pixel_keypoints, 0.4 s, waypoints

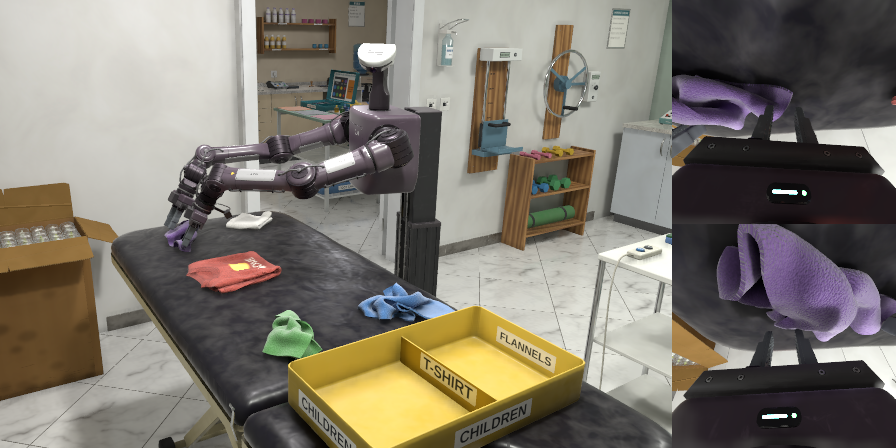R -600 3 2188, -44 90 -3, 58 26 -77, 30. L -509 56 2054, -48 86 17, 20 30 -93, 29. Base. Camera 1576, 2 -95 -31

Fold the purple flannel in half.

R349466502332507505336512504 L367488502351536503351529503 B500500500
